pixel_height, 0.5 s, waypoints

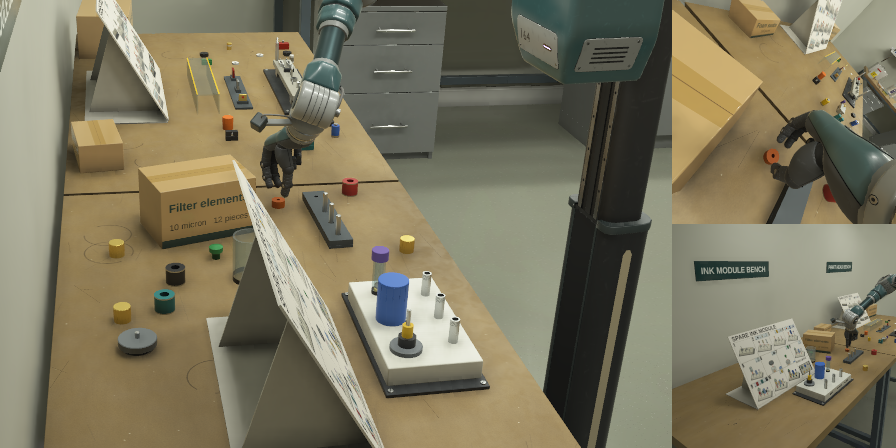R -76 760 1763, 0 100 0, -48 0 88, 31, tips 15 23 124, 24 70 125, 6 70 125, -10 40 66, -21 39 60. Base. Camera 803, 2 43 90, 100 -5 0

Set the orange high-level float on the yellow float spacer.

R278198016500500500486t500506500i500494500m500492500r500500500l500500500
